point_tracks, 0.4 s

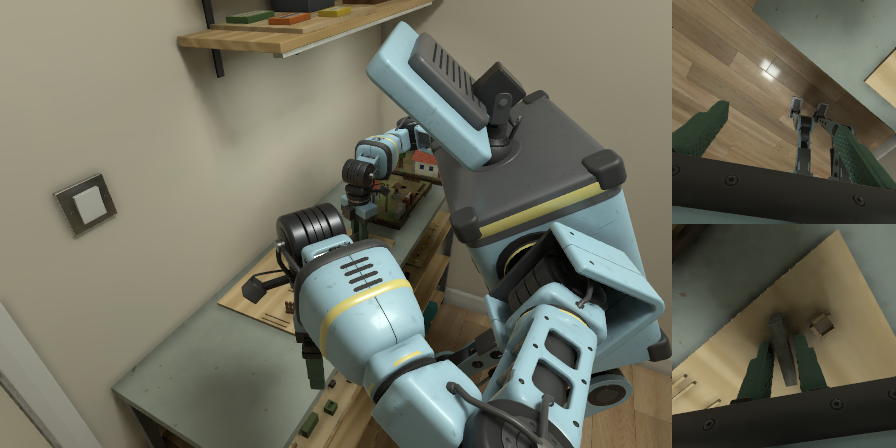R 69 34 1213, 4 83 56, 60 43 -68, 23. L -21 187 615, 5 83 55, 9 -56 83, 110. Base. Camera 741, -4 -83 -56
0: (357.7, 200.0, 1.147)
1: (353.5, 231.2, 1.228)
2: (362.7, 237.6, 1.199)
10: (315.5, 287.3, 0.548)
11: (326.0, 314.1, 0.669)
12: (316.0, 383.5, 0.561)
base: (0.000, 0.000, 0.000)

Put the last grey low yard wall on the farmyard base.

0: (357.7, 199.9, 1.146)
1: (356.0, 232.8, 1.220)
2: (360.2, 235.8, 1.206)
